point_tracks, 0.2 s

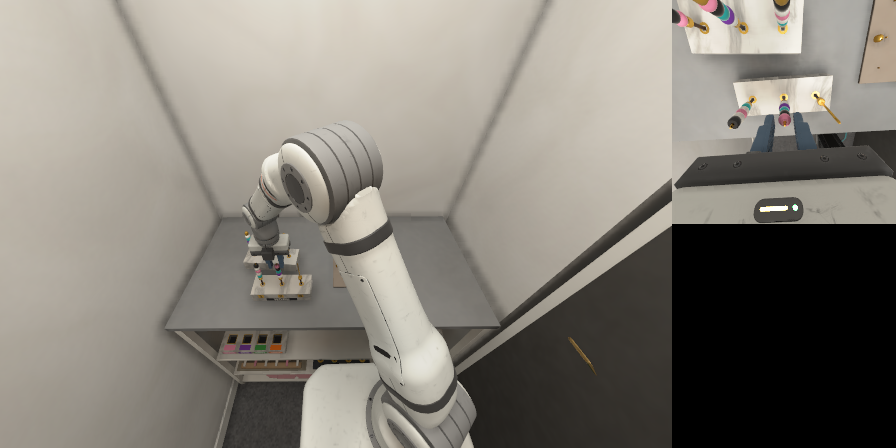R -196 131 733, 0 72 69, 100 -2 2, 25. Base. Camera 1617, 0 -72 -69
0: (267.5, 238.3, 0.650)
1: (268.2, 263.2, 0.733)
2: (282.1, 262.8, 0.734)
base: (0.000, 0.000, 0.000)

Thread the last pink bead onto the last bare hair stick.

0: (268.2, 231.6, 0.637)
1: (268.8, 257.7, 0.720)
2: (283.0, 257.4, 0.721)
